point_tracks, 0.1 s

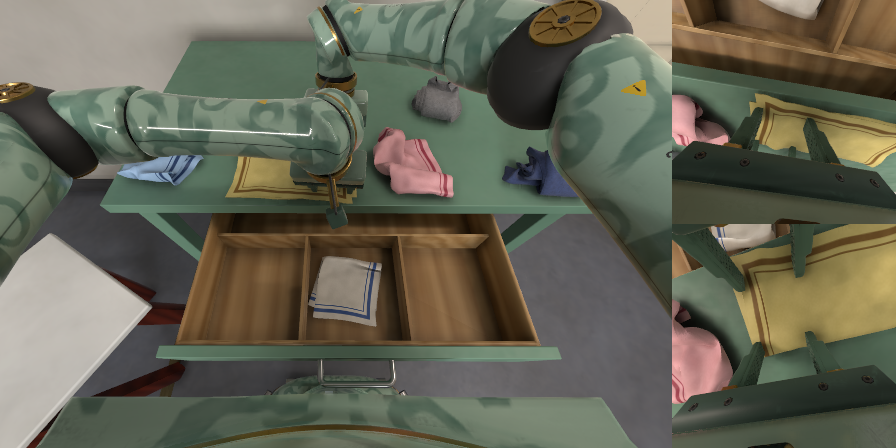R 0 -148 538, 0 65 76, -100 -6 4, 58. L -7 -72 491, 4 14 99, -100 -6 5, 58. Base. Head 0 60. Camera 1187, 0 -50 -87
0: (335.2, 93.3, 0.447)
1: (353.5, 153.3, 0.536)
2: (316.4, 151.7, 0.539)
10: (326.9, 161.7, 0.373)
11: (311.1, 184.4, 0.493)
12: (351.4, 186.7, 0.490)
base: (0.000, 0.000, 0.000)
head: (0.001, 1.047)

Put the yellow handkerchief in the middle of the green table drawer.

0: (335.2, 95.1, 0.451)
1: (351.0, 154.6, 0.539)
2: (318.9, 153.2, 0.542)
10: (326.9, 162.7, 0.374)
11: (313.7, 185.3, 0.494)
12: (348.8, 187.3, 0.491)
